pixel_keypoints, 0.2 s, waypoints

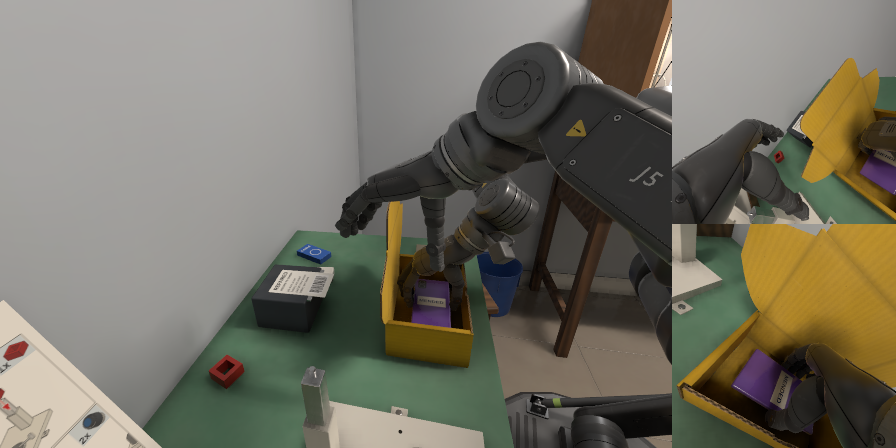R 182 148 633, 7 89 45, -96 -5 26, 63, tips 15 8 124, 21 85 125, 4 86 125, -12 86 122, -27 87 110. L 76 22 429, -6 84 54, 77 39 -51, 96, tips 15 12 123, 21 -106 124, 4 -106 125, -13 -107 122, -28 -104 102. Base. Camera 471, -7 -89 -44

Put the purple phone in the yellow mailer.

R597546514611629516576621510t501522498i500487499m500493499r501497500l499503499 L575392500
